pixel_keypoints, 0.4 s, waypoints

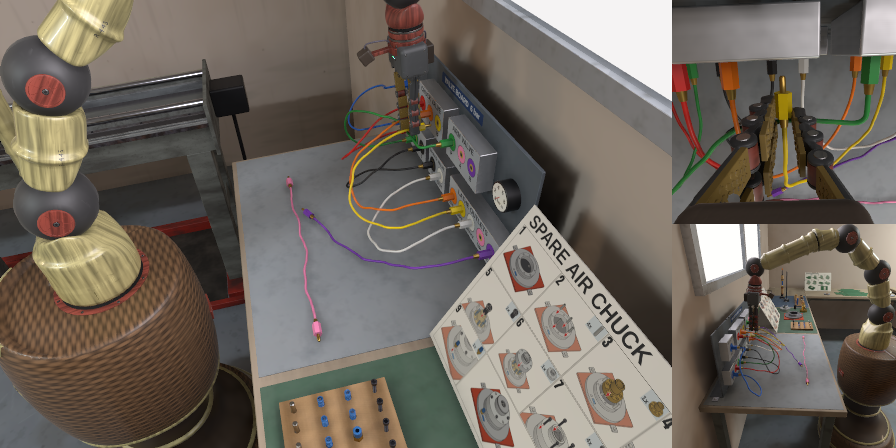R 158 -209 1015, 16 72 67, 21 64 -74, 14. Base. Camera 1506, -9 -74 -66

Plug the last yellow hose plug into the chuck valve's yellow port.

R575265506577344497580351506 B500500500
